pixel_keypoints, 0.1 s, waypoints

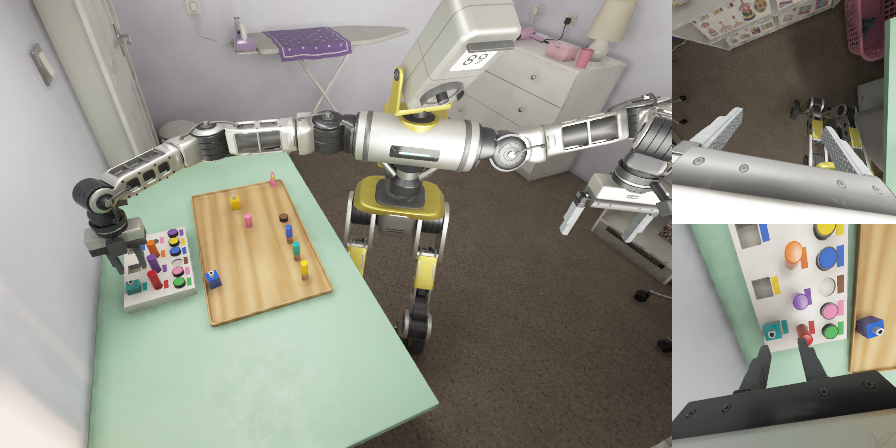R -490 100 862, -3 75 67, 91 -26 33, 38. L 530 15 730, -3 74 67, -99 -12 10, 110. Base. Camera 781, 3 -74 -67

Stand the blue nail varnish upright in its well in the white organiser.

R299499500302560500330549501 L792437500 B500500500
